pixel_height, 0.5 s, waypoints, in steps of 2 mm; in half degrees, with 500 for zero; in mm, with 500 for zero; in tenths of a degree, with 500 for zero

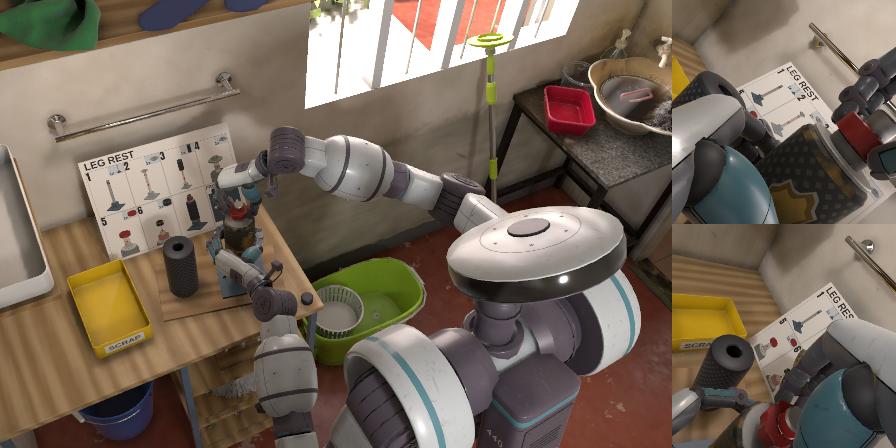R -146 1253 1094, 0 100 0, -96 0 28, 40, tips 22 26 153, 30 86 155, 6 87 155. L -147 1357 1100, 3 16 99, 100 1 -4, 68, tips 30 -11 153, 31 -99 155, 6 -101 154. Base. Camera 2348, 6 76 65, 100 -8 0

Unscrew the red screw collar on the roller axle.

R237209547500481500482t503538489i500474492m501486496 L237236490498500499485t495462493i498526495m500513497 B500500500
